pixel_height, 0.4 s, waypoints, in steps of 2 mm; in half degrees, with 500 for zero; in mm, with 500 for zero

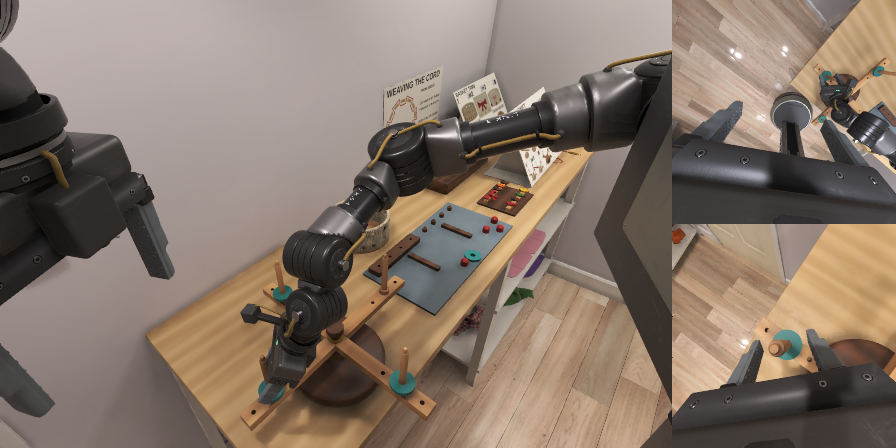R -156 608 381, -50 87 -2, -5 0 100, 61. L -179 201 177, 0 100 0, 28 0 96, 110. Camera 1552, -3 58 82, 100 5 0

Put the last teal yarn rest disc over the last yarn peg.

R261341521500502499500 L104318676
